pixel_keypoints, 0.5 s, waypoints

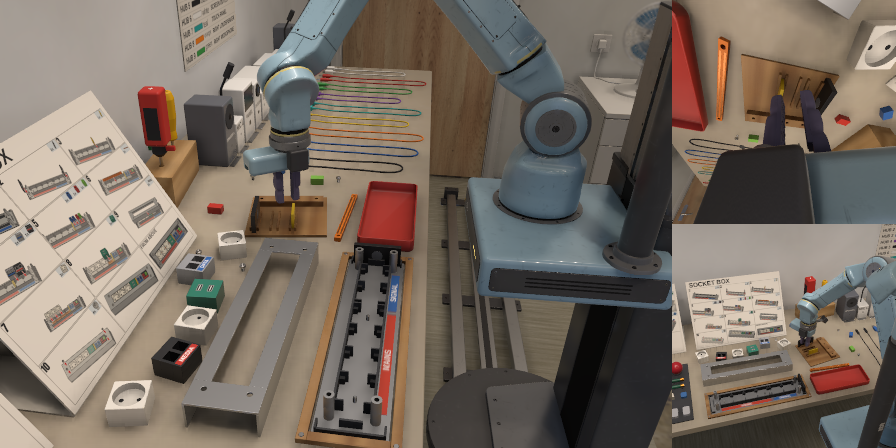R -77 -54 1032, 0 87 49, -90 21 -38, 17. Base. Camera 1405, 1 -87 -50

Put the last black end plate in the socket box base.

R418359544432452535411452548 B500500500
